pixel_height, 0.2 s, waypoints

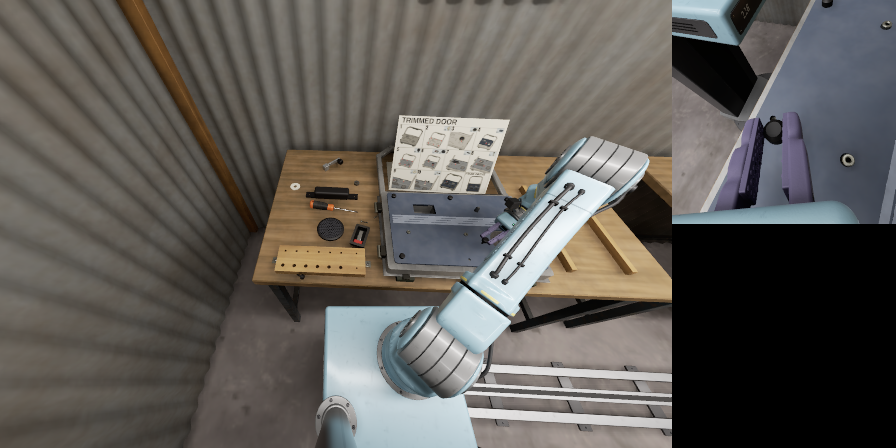R 465 590 367, -79 46 -40, -46 0 89, 16. Base. Head 0 55. Camera 741, 0 82 57, 100 0 0

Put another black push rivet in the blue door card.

R486240132498499503484 B500500500
